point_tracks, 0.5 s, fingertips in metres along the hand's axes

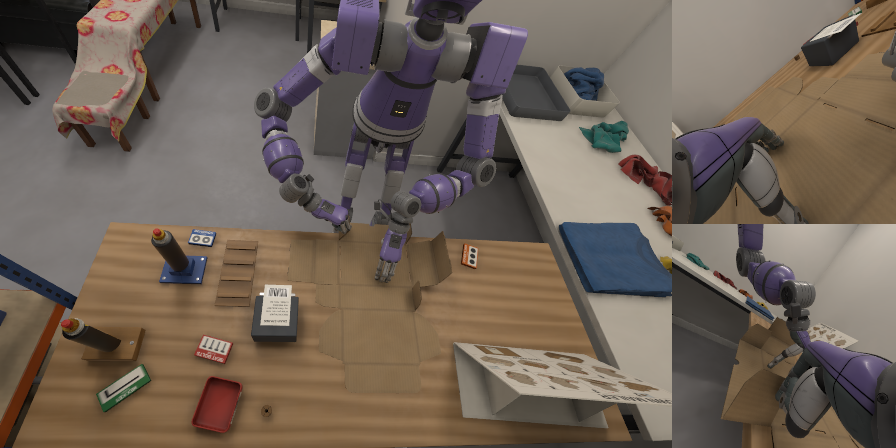R 24 16 1038, 26 63 73, 90 12 -42, 0, tips 21 44 80, 18 46 124, 6 43 75, -10 40 66. L 151 128 1038, -12 56 82, 21 -79 57, 96, tips 14 14 122, 21 -104 125, 5 -108 125, -12 -107 122. Base. Camera 937, 12 -53 -84
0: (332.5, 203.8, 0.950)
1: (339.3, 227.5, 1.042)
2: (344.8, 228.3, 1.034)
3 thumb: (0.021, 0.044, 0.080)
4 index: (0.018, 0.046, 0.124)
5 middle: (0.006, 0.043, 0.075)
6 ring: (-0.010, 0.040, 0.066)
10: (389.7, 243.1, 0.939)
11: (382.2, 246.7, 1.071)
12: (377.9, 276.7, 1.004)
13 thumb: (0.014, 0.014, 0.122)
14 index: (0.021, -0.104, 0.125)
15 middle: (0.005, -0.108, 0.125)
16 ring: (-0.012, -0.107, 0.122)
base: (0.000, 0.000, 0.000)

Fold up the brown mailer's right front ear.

0: (350.4, 212.8, 0.978)
1: (350.7, 233.9, 1.076)
2: (356.1, 235.2, 1.070)
3 thumb: (0.021, 0.045, 0.081)
4 index: (0.016, 0.057, 0.127)
10: (388.1, 244.6, 0.958)
11: (380.7, 248.9, 1.088)
12: (377.1, 276.9, 1.025)
13 thumb: (0.027, 0.009, 0.123)
14 index: (0.021, -0.105, 0.124)
15 middle: (0.005, -0.102, 0.126)
16 ring: (-0.012, -0.106, 0.122)
